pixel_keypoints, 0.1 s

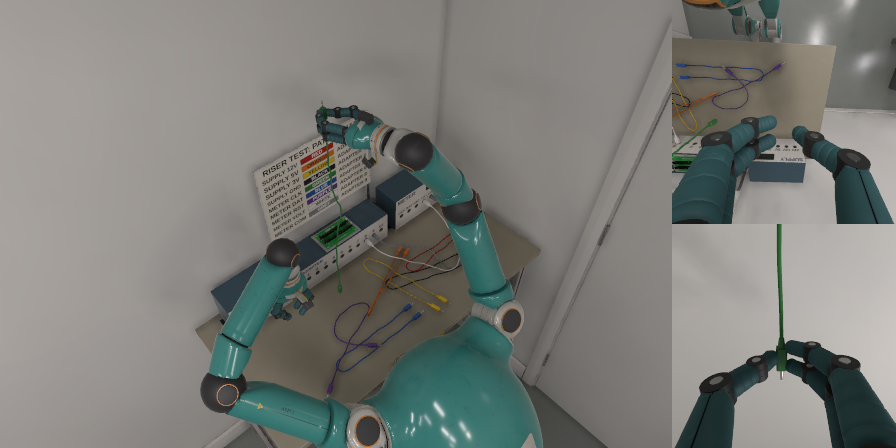R -21 -231 1112, -73 -40 56, -67 58 -46, 6, tips 0 -14 144, 12 9 145, -12 8 146. L -105 217 1286, 4 65 76, -79 49 -38, 16, tips 0 18 146, 12 -16 146, -12 -16 146. Base. Camera 2305, -8 -67 -74

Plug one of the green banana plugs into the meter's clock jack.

R531364500492335499486342501t500523489i500481490m500477487 L452588500t500500500i500500500m500500500 B500500500
